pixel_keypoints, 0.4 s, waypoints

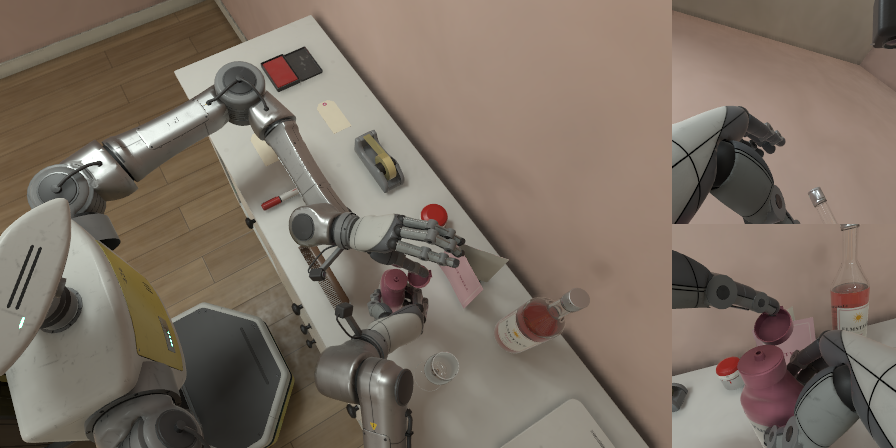R 112 133 864, -4 -36 93, 100 -7 2, 37, tips 14 22 134, 26 75 136, 6 75 135, -11 73 131. L 160 69 720, 89 45 5, -22 34 91, 104, tips 9 9 133, 25 -112 135, 6 -113 135, -11 -113 131. Camera 1816, -1 -42 -91

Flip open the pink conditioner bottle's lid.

R568652500545601501568599500t500499500i500501500m499500500r500501500 L532512498582574497614545496t500502500m500500500
